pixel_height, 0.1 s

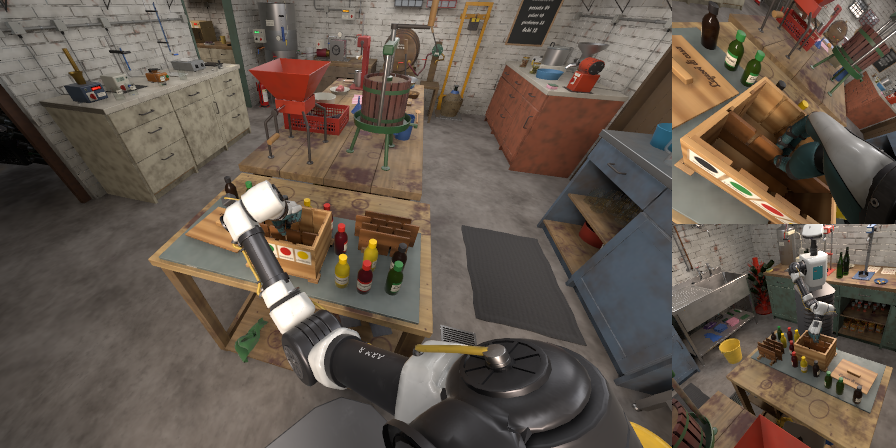R -147 517 543, 0 100 3, 16 -3 99, 0, tips 15 39 124, 24 55 125, 7 53 125, -10 42 56, -22 42 51. Base. Head -35 40. Camera 664, 1 67 74, 100 -2 0

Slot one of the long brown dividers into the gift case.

R285235119500500500499t502512496i499495498m499495497r500500500l501500500
